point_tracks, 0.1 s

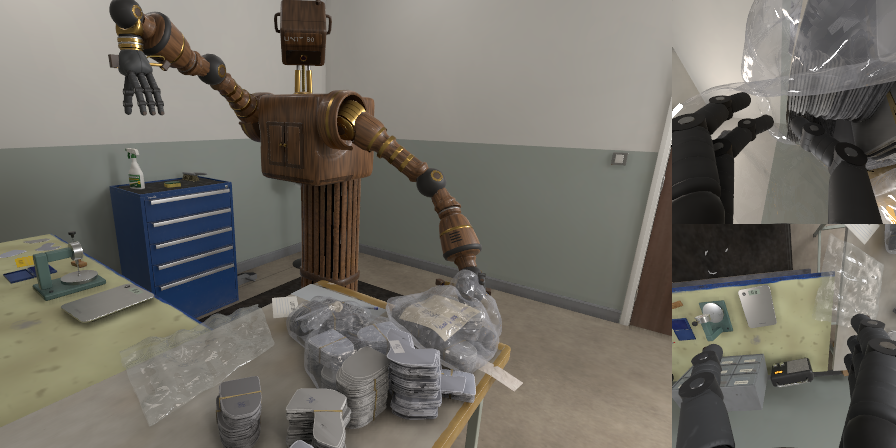R -533 -312 1055, 0 96 28, 76 19 -62, 126, tips 0 -75 145, 23 74 147, 0 74 147, -23 74 147. L 337 199 981, -34 14 -93, -5 99 16, 17, tips 0 16 145, 23 -42 147, 0 -18 147, -23 -61 147. Camera 547, 1 -96 -26
0: (132.1, 60.2, 1.021)
1: (127.1, 107.8, 1.101)
2: (151.1, 107.9, 1.009)
3: (0.000, -0.075, 0.145)
4: (0.023, 0.074, 0.147)
5: (0.000, 0.074, 0.147)
6: (-0.023, 0.074, 0.147)
10: (469.4, 288.0, 1.093)
11: (467.8, 308.9, 0.984)
12: (469.3, 294.9, 0.978)
13: (0.000, 0.016, 0.145)
14: (0.023, -0.042, 0.147)
15: (0.000, -0.018, 0.147)
16: (-0.023, -0.061, 0.147)

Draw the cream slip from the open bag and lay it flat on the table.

0: (131.9, 60.1, 1.021)
1: (126.9, 107.7, 1.100)
2: (150.9, 107.9, 1.009)
10: (469.4, 288.7, 1.083)
11: (467.2, 310.4, 0.975)
12: (468.8, 296.5, 0.969)
13: (0.000, 0.017, 0.145)
14: (0.023, -0.044, 0.147)
